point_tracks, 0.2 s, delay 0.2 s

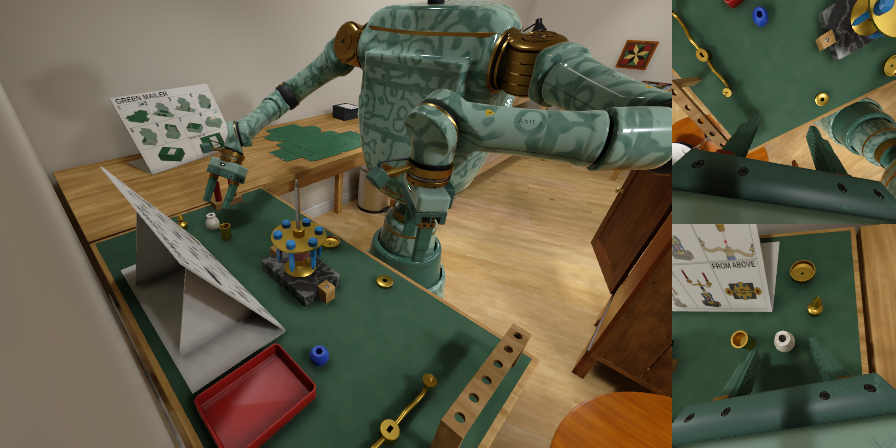R -350 -67 948, -34 94 2, -85 -31 43, 68. L 138 32 574, -4 84 55, -2 -55 84, 66. Base. Camera 546, 3 -84 -54
0: (229.2, 161.6, 0.946)
1: (226.3, 204.6, 0.929)
2: (205.4, 196.2, 0.966)
10: (425.3, 179.5, 0.509)
11: (407.6, 227.4, 0.610)
12: (418.1, 256.2, 0.539)
base: (0.000, 0.000, 0.000)

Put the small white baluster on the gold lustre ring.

0: (229.4, 162.9, 0.949)
1: (226.5, 205.8, 0.931)
2: (205.7, 197.3, 0.969)
10: (434.1, 180.4, 0.503)
11: (413.9, 228.7, 0.604)
12: (427.6, 257.9, 0.533)
